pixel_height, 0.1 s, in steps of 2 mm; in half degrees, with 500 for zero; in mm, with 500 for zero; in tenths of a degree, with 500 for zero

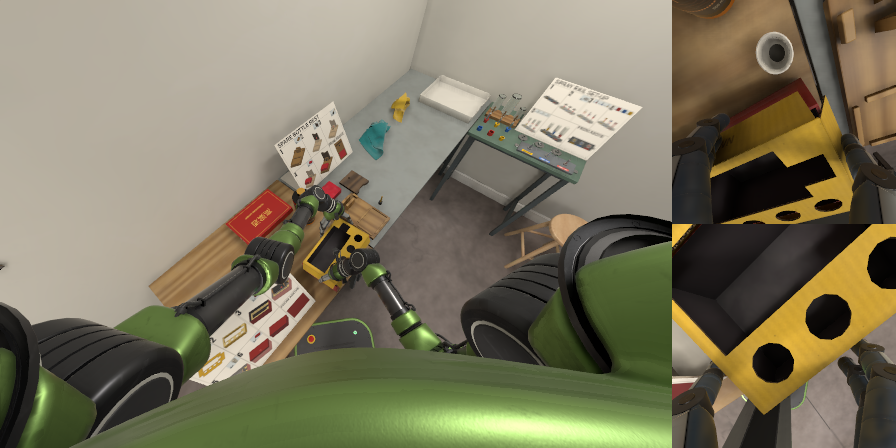R 6 907 256, -9 98 17, 94 2 35, 126, tips 0 -71 146, 12 77 144, -12 68 148. L 2 909 472, 10 98 -16, 93 -3 35, 126, tips 0 72 146, 12 -67 149, -12 -75 146. Base. Camera 1783, 0 88 47, 100 0 0

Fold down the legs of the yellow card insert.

R336272438501499501486t500504501i500491503m500500500 L336228436499499500485t500495502i500500500m500507502 B500500500
